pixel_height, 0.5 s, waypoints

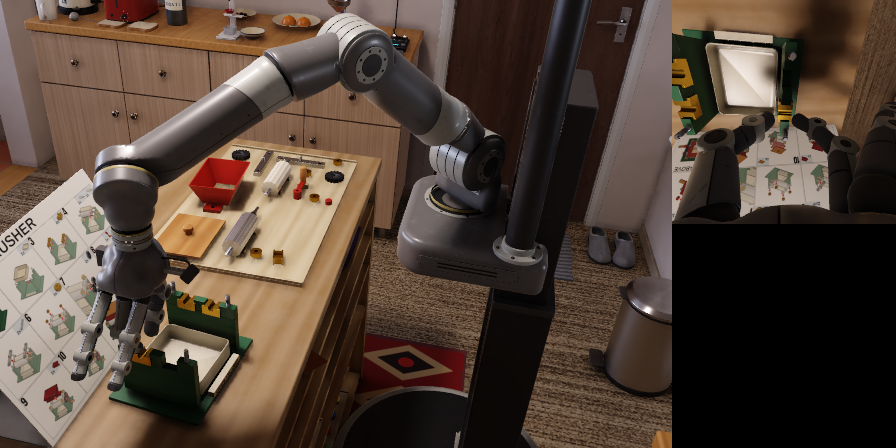R -285 740 822, -2 100 -5, -30 -6 -95, 23, tips 0 -25 175, 30 123 159, 0 21 177, -30 123 158. Base. Camera 877, 2 53 85, 100 -4 0

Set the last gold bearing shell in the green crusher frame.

R178285170511459499502t500500501i500503497m500502501r500502499 B500500500
